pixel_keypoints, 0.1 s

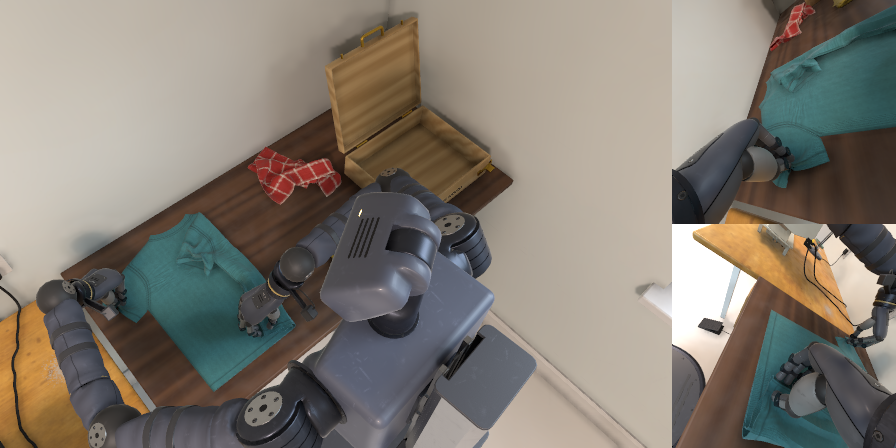R -168 240 1342, 0 54 84, -90 37 -24, 16, tips 15 31 124, 21 62 126, 4 62 125, -13 62 122, -28 65 109. L -509 183 1363, -4 57 82, -35 76 -55, 0, tips 12 -46 124, 22 -51 126, 3 -53 127, -13 -47 122, -28 -49 109. Base. Camera 1266, 4 -57 -82

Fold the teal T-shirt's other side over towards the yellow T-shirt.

R422620501434649500423656501t500504500i500494500m500495500r500494500l500496500 L269576500t508463478i497522489m502515492r500499500l500500500 B500500500
